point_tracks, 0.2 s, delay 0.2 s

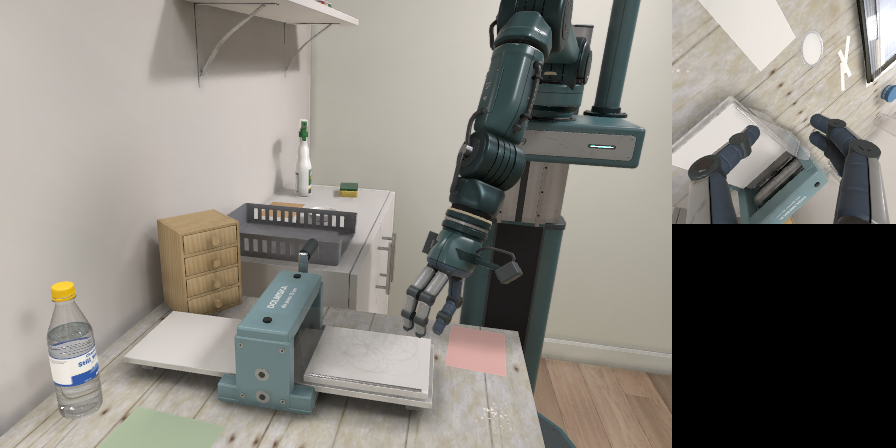R 121 132 660, -34 94 5, -62 -19 -76, 47, tips 0 -30 122, 10 31 123, -10 31 123. Camera 518, 3 -95 -32
0: (459.9, 238.0, 0.654)
1: (439.2, 324.4, 0.685)
2: (414.6, 322.6, 0.635)
3: (0.000, -0.030, 0.122)
4: (0.010, 0.031, 0.123)
5: (-0.010, 0.031, 0.123)

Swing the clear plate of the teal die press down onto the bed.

0: (461.5, 242.2, 0.691)
1: (440.0, 324.1, 0.718)
2: (420.1, 322.1, 0.675)
3: (0.000, -0.024, 0.122)
4: (0.010, 0.024, 0.123)
5: (-0.010, 0.030, 0.123)
